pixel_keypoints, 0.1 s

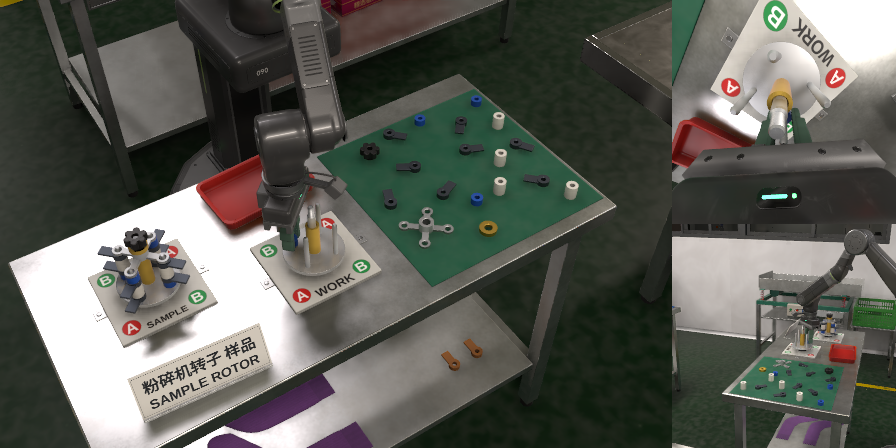R -76 23 1401, 3 67 74, -24 72 -65, 20. Base. Camera 1802, -3 -68 -73

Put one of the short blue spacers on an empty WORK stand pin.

R449447503458511501452533504
